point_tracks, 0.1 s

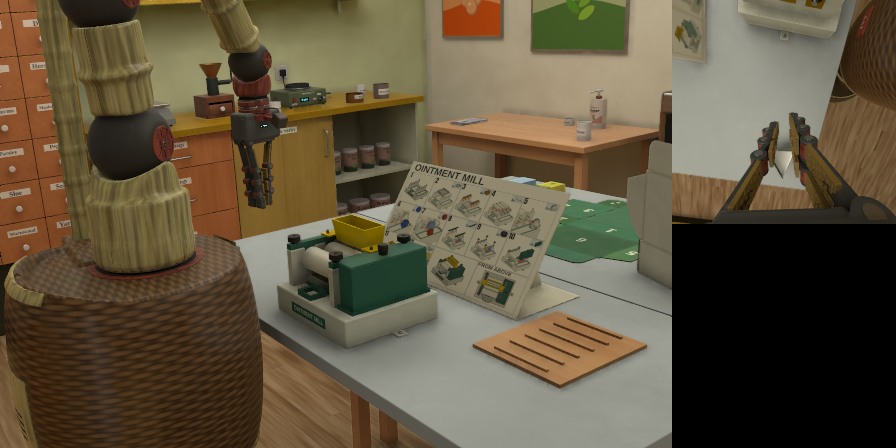R -154 -56 1547, 6 96 27, -69 23 -68, 16. Base. Camera 1254, -6 -96 -28
0: (255.8, 138.8, 1.514)
1: (267.4, 194.2, 1.559)
2: (254.2, 197.8, 1.534)
base: (0.000, 0.000, 0.000)

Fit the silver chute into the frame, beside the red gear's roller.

0: (252.2, 140.1, 1.525)
1: (262.4, 194.7, 1.572)
2: (251.3, 198.7, 1.544)
